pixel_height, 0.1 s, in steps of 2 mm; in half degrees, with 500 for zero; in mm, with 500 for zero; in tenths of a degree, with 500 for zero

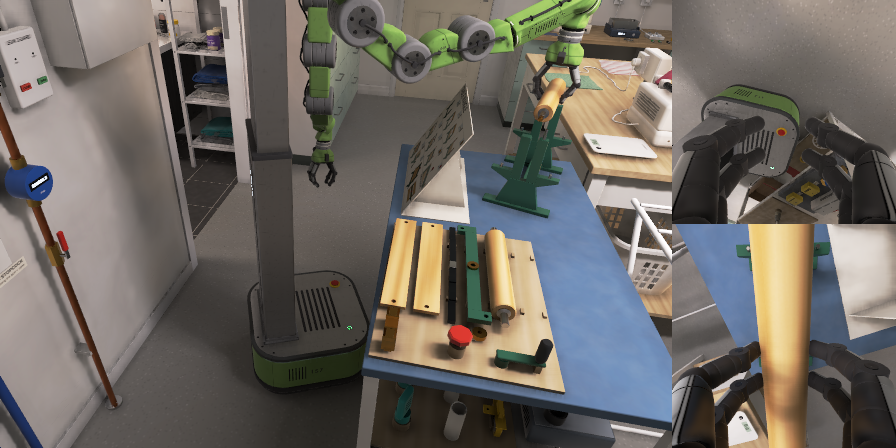R 631 421 1292, 0 100 0, -88 0 48, 42, tips 18 -28 146, 18 30 146, -18 30 146, -18 -28 146. L -30 970 1731, -1 98 -21, 91 10 40, 40, tips 18 28 147, 18 -27 147, -18 -27 147, -18 27 147. Base. Camera 1574, 2 56 83, 100 -3 0

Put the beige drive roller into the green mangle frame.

R550097572500500500485t500540479i500445466m500444465r500553466 L321181302500500500501t500500500i500500500m500500500r500500500 B500500500
